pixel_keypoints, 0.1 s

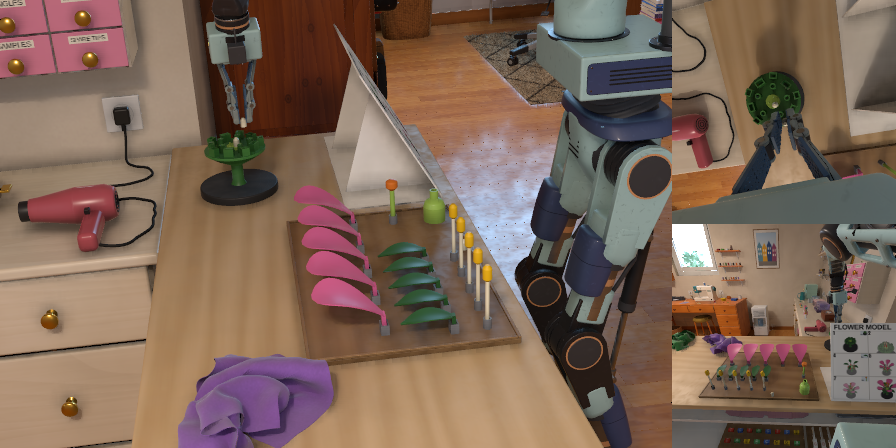R -184 -220 1833, 3 80 60, 98 -14 14, 11. Base. Camera 1527, -7 -90 -42

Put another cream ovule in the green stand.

R392251518392333517404331517 B500500500
